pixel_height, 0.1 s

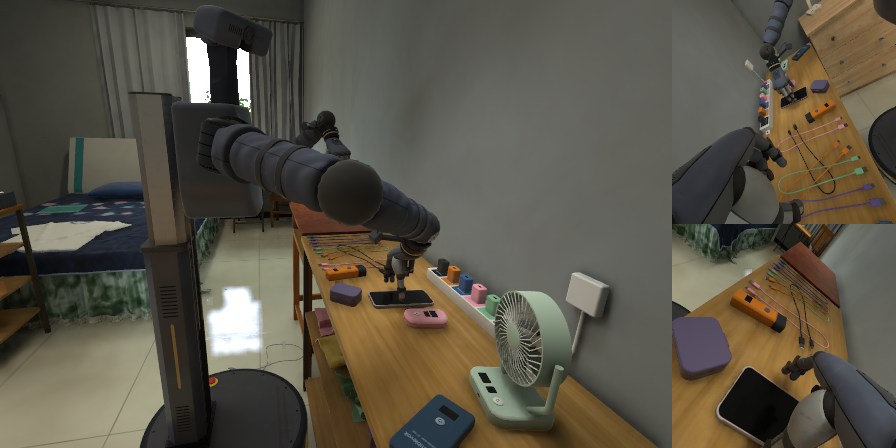R 169 400 805, 1 100 -1, -14 1 99, 92, tips 15 -6 125, 24 101 125, 7 101 126, -10 40 66, -22 39 60. L -1 169 1247, 0 100 0, -48 0 87, 28, tips 15 -17 124, 15 -76 125, 7 -43 74, -10 -40 66, -21 -39 60. Base. Camera 442, 1 28 96, 100 -3 0

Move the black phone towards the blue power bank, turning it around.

R394293021499500500499t500500500i500500500m500500500r500500500l500500500 L333174274500500500501t500500500i500500500m500500500r500500500l500500500 B500500500
